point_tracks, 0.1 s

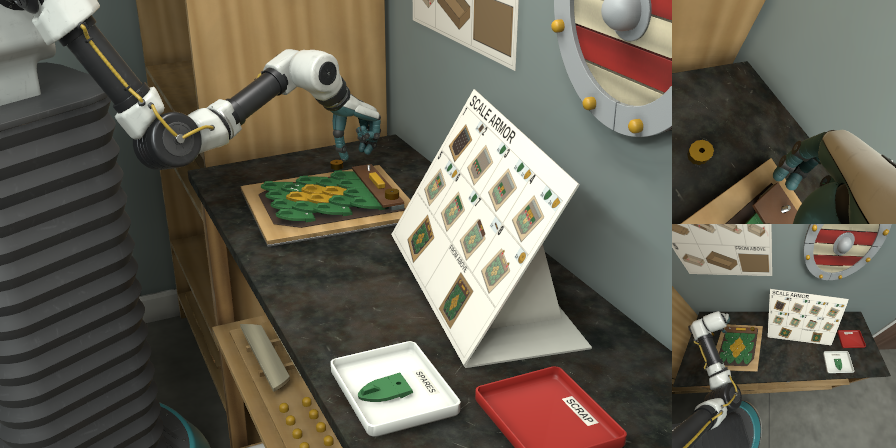R 39 -150 1829, 4 89 44, 75 -32 57, 40, tips 15 19 124, 24 74 126, 6 74 125, -10 40 66, -21 39 59. Base. Camera 748, -4 -90 -44
0: (351.9, 93.3, 1.776)
1: (343.0, 153.7, 1.812)
2: (364.7, 145.7, 1.846)
3: (0.015, 0.019, 0.124)
4: (0.024, 0.074, 0.126)
5: (0.006, 0.074, 0.125)
6: (-0.010, 0.040, 0.066)
7: (-0.021, 0.039, 0.059)
base: (0.000, 0.000, 0.000)

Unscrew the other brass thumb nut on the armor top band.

0: (357.4, 95.1, 1.754)
1: (345.4, 154.8, 1.797)
2: (373.0, 149.7, 1.816)
4: (0.024, 0.074, 0.125)
